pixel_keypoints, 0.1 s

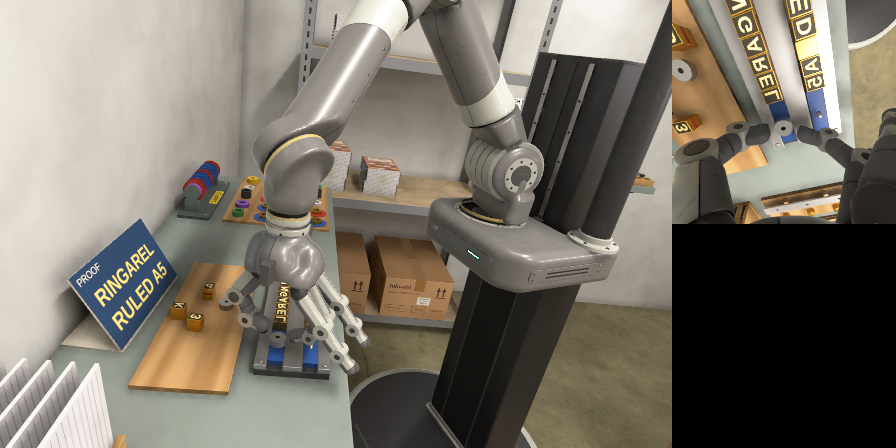R -87 168 651, -12 91 39, 94 22 -24, 32, tips 0 -29 157, 30 124 158, 0 26 160, -30 122 159. Base. Camera 463, 13 -91 -39

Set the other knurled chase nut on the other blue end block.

R449536486427633491459650484t500500500i500500500m500500500r500503497 B500500500
